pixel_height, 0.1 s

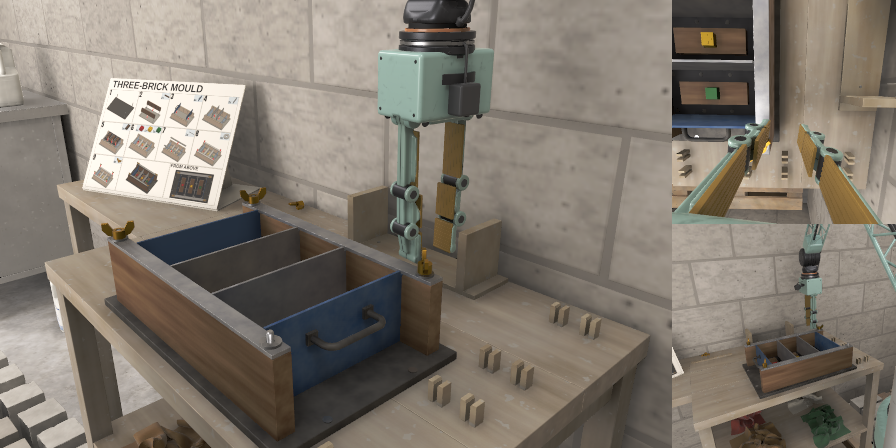R 118 297 732, 0 100 -1, 83 1 56, 48. Base. Camera 448, -1 35 94, 100 2 0

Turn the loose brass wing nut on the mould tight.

R445236151502492500499 B500500500
